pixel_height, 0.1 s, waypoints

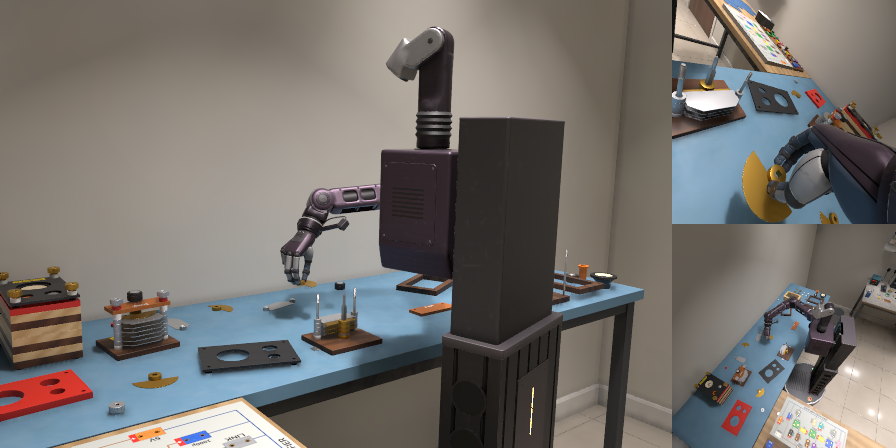R -82 353 1444, 0 100 1, -57 0 -82, 18, tips 13 24 104, 20 54 105, 6 54 105, -8 34 49, -17 32 47. Base. Camera 455, 0 15 99, 100 -1 0

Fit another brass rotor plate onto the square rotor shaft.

R304278114499462499486t501511497i499495499m500495498r500500500l501500500 B500500501
